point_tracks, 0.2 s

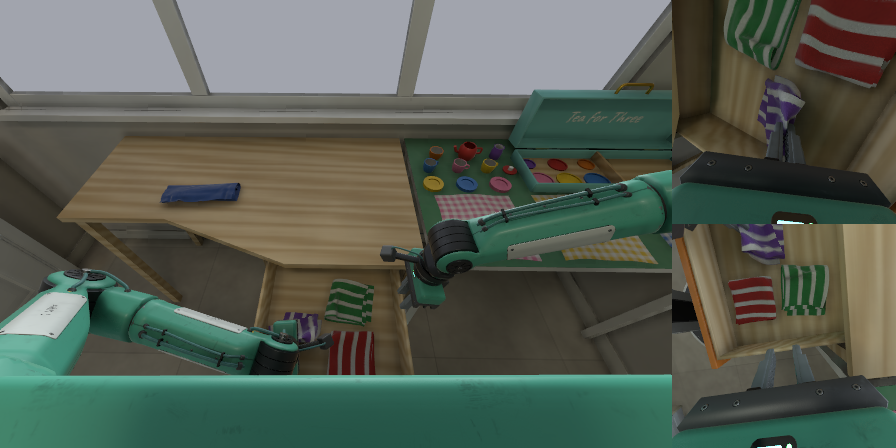R 156 167 611, -20 62 76, 0 -77 64, 25. L -107 288 677, 1 21 98, 7 98 -21, 5. Base. Head 0 52. Camera 1395, 0 -61 -79
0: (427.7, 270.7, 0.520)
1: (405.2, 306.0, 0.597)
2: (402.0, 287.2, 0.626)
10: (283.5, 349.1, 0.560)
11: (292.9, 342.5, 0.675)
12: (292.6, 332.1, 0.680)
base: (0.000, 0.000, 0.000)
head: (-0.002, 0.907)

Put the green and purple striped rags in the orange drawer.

0: (427.7, 270.7, 0.520)
1: (405.1, 306.0, 0.597)
2: (401.9, 287.2, 0.625)
10: (283.3, 350.5, 0.562)
11: (292.9, 343.6, 0.676)
12: (292.6, 335.1, 0.681)
